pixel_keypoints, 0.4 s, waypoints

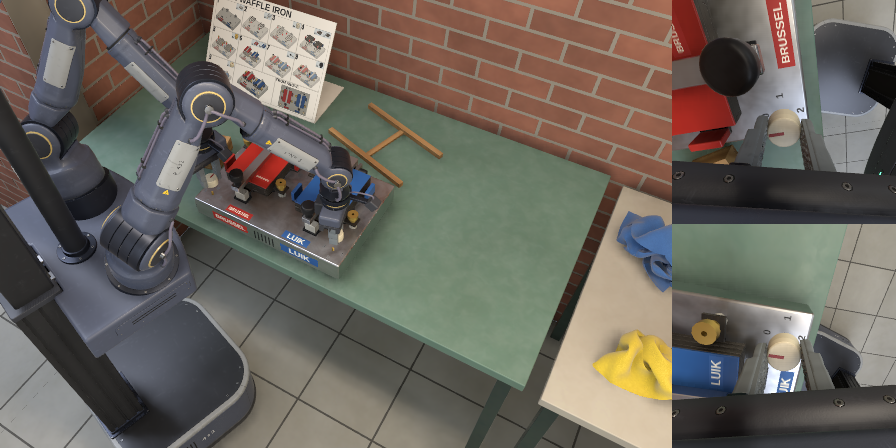R 0 21 1420, 1 61 79, -26 77 -59, 32. L -317 -115 1534, 1 61 79, -71 56 -42, 32. Base. Camera 2096, -1 -61 -79

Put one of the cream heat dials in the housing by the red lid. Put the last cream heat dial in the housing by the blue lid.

R498465504500509497497519511 L366382504371435508378429499 B500500500
